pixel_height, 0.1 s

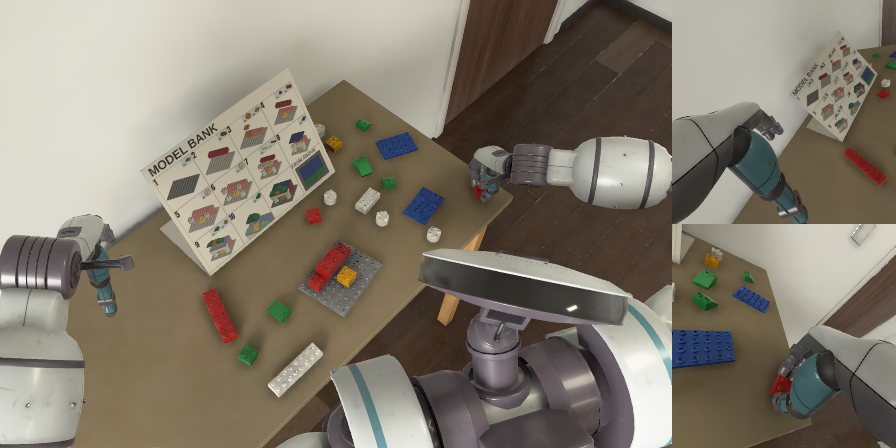R 359 1214 903, 0 100 -1, -22 0 98, 27, tips 21 35 153, 30 83 154, 6 82 154. L -398 908 501, -1 100 0, 27 0 -96, 119, tips 22 14 152, 30 -130 154, 6 -130 154. Base. Camera 1240, 0 84 55, 100 0 0

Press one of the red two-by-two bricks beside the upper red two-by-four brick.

R481187025500500500484t503525491i500483495m500490497 L105270332
